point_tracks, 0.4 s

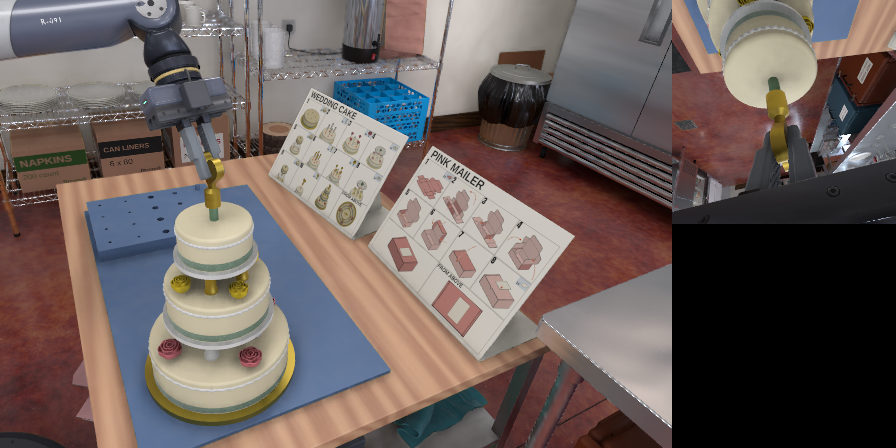R -178 -78 705, 32 94 9, 74 -31 59, 11. Base. Camera 1502, 9 -84 -53
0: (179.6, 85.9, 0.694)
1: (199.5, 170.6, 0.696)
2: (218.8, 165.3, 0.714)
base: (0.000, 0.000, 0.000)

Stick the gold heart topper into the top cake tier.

0: (181.0, 101.1, 0.706)
1: (203.8, 183.5, 0.711)
2: (216.4, 179.7, 0.723)
